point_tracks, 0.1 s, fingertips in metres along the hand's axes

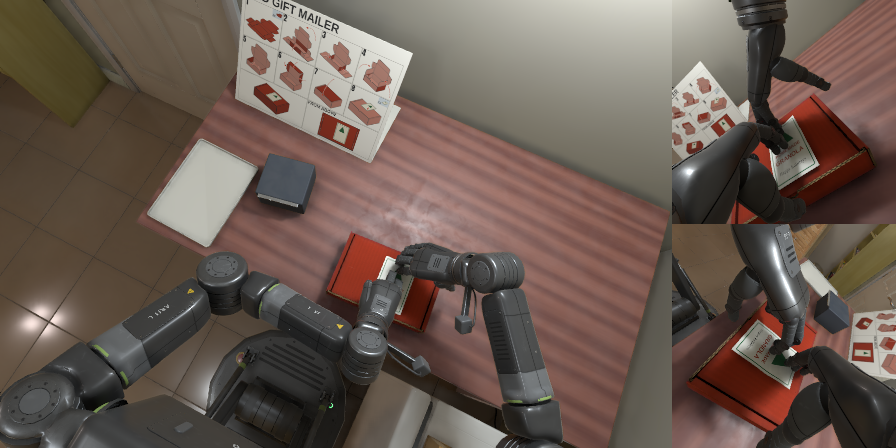R 198 120 893, 14 30 94, -91 -33 24, 96, tips 15 -12 123, 21 105 124, 4 106 125, -13 107 121, -29 105 102. L 106 172 883, 3 21 98, -39 90 -18, 69, tips 15 -5 124, 24 -89 125, 7 -89 125, -10 -40 66, -21 -39 60. Base. Camera 1870, 1 -29 -96
0: (428.6, 266.1, 0.780)
1: (449.8, 286.6, 0.879)
2: (399.3, 267.5, 0.907)
3 thumb: (0.015, -0.012, 0.123)
4 index: (0.021, 0.105, 0.124)
5 middle: (0.004, 0.106, 0.125)
6 ring: (-0.013, 0.107, 0.121)
7 little: (-0.029, 0.105, 0.102)
10: (389.0, 300.2, 0.766)
11: (375.7, 320.4, 0.875)
12: (390.6, 282.3, 0.891)
13 thumb: (0.015, -0.005, 0.124)
14 index: (0.024, -0.089, 0.125)
15 middle: (0.007, -0.089, 0.125)
16 ring: (-0.010, -0.040, 0.066)
17 little: (-0.021, -0.039, 0.060)
base: (0.000, 0.000, 0.000)

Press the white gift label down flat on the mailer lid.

0: (426.5, 266.0, 0.788)
1: (449.2, 287.2, 0.884)
2: (399.1, 268.6, 0.915)
3 thumb: (0.015, -0.012, 0.124)
4 index: (0.021, 0.106, 0.124)
5 middle: (0.002, 0.111, 0.125)
10: (388.1, 302.0, 0.773)
11: (374.7, 322.6, 0.882)
12: (389.8, 283.7, 0.898)
13 thumb: (0.015, -0.004, 0.124)
14 index: (0.024, -0.090, 0.125)
15 middle: (0.007, -0.090, 0.125)
16 ring: (-0.010, -0.040, 0.065)
